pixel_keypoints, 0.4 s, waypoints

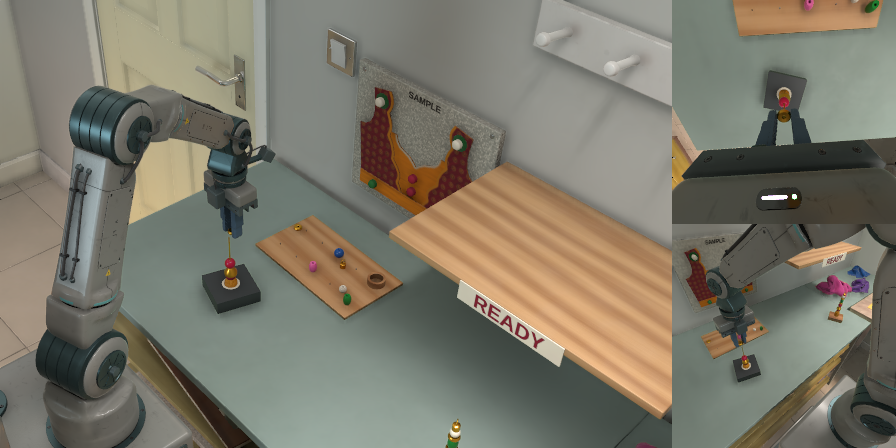R -207 8 1686, -4 78 63, 69 48 -55, 19. Base. Camera 2101, 4 -78 -62

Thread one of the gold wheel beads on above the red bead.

R390436500390504496396512503 B500500500
